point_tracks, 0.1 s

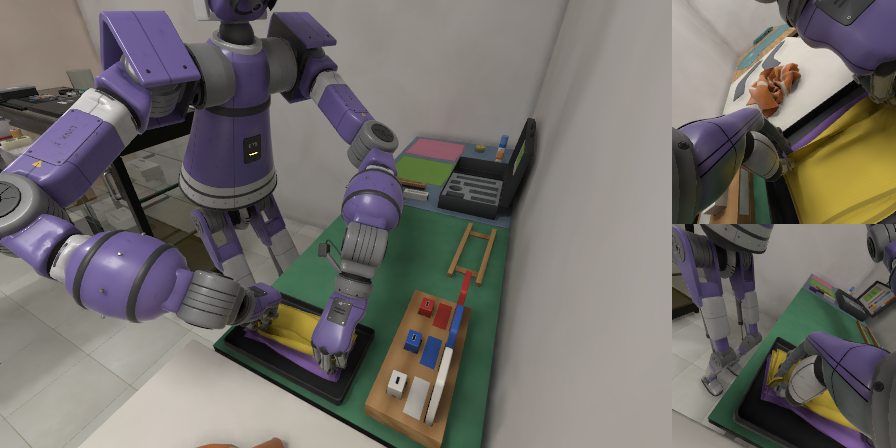R -160 205 645, -8 80 60, 47 -50 73, 0, tips 18 40 123, 23 56 125, 3 46 124, -10 43 55. L -7 248 574, 4 85 53, 47 -48 74, 0, tips 17 -41 123, 25 -54 125, 6 -51 125, -10 -43 56. Base. Camera 1351, -2 -83 -55
0: (252.7, 283.1, 0.573)
1: (253.7, 326.9, 0.638)
2: (260.1, 319.7, 0.652)
3: (0.018, 0.040, 0.123)
4: (0.023, 0.056, 0.125)
5: (0.003, 0.046, 0.124)
6: (-0.010, 0.043, 0.055)
10: (327.8, 313.2, 0.511)
11: (333.8, 354.7, 0.582)
12: (328.5, 363.5, 0.567)
13: (0.017, -0.041, 0.123)
14: (0.025, -0.054, 0.125)
15: (0.006, -0.051, 0.125)
16: (-0.010, -0.043, 0.056)
base: (0.000, 0.000, 0.000)

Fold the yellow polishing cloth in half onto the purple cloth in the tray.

0: (252.8, 283.0, 0.573)
1: (253.7, 326.9, 0.637)
2: (260.1, 319.6, 0.652)
3: (0.016, 0.042, 0.122)
4: (0.023, 0.055, 0.124)
5: (0.005, 0.050, 0.123)
6: (-0.010, 0.042, 0.060)
10: (327.8, 313.2, 0.511)
11: (333.9, 354.6, 0.582)
12: (328.5, 363.6, 0.567)
13: (0.016, -0.043, 0.122)
14: (0.023, -0.054, 0.124)
15: (0.006, -0.052, 0.123)
16: (-0.010, -0.042, 0.061)
